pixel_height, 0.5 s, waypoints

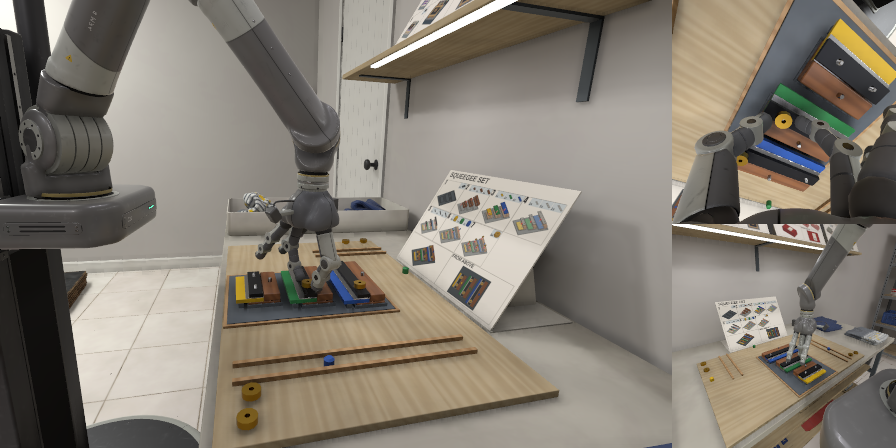R -46 267 678, -3 100 4, -70 -5 71, 31, tips 0 -28 177, 30 125 157, 0 25 178, -30 125 157. Base. Camera 341, 1 23 97, 100 -4 0

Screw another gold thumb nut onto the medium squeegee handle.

R307274074500418500501t500500500i500499501m500500500r500500500 B500500500
